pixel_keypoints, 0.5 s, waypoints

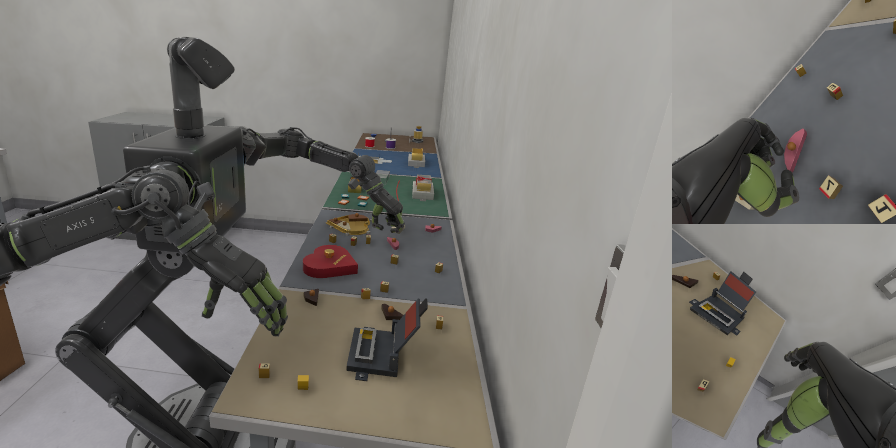R -144 143 714, -3 93 38, 99 9 -14, 96, tips 15 -12 123, 21 106 124, 4 106 125, -13 107 122, -28 104 102. L 163 26 1465, -3 93 37, -89 -20 42, 12, tips 18 -28 106, 17 -66 108, 6 -43 74, -10 -41 66, -22 -39 60. Base. Camera 611, 3 -92 -38

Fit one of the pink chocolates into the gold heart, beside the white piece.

R403531500t500500500 L561463488555515488562517490i500500500m500500500r500500499l500500500 B500500500
